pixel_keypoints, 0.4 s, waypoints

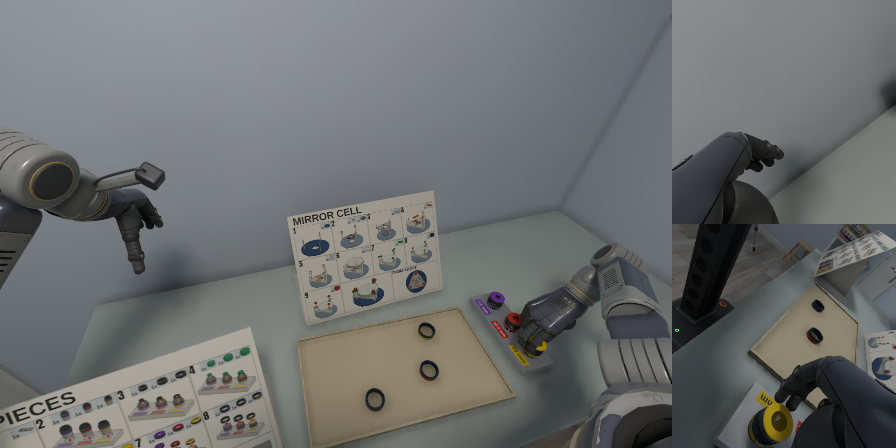R 473 275 688, 0 78 62, -95 20 -25, 42, tips 15 18 124, 24 75 125, 6 75 125, -10 40 66, -22 39 59. L -332 33 518, 0 78 63, 24 61 -76, 96, tips 15 12 123, 21 -106 124, 4 -106 125, -13 -107 122, -28 -104 102. Base. Camera 716, 0 -78 -63

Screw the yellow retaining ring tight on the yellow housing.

R724627500706669496693677505t500506500i500495500m500491500r500500499l500500499 L280439500303561501319497500 B500500500
